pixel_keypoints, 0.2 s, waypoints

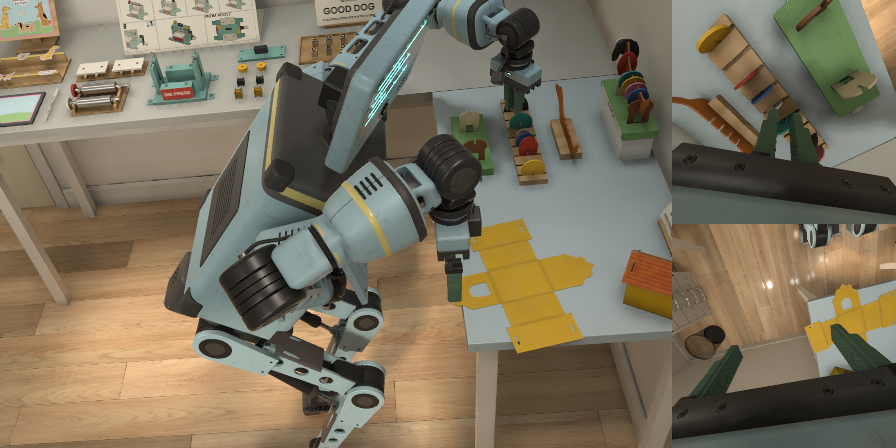R 182 65 1232, 12 69 71, 2 -72 70, 110. L 415 -274 1822, 12 70 71, -63 -49 60, 16. Base. Camera 1268, -12 -69 -71

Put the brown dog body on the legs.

R612480500 L693266496684327495697333497 B500500500
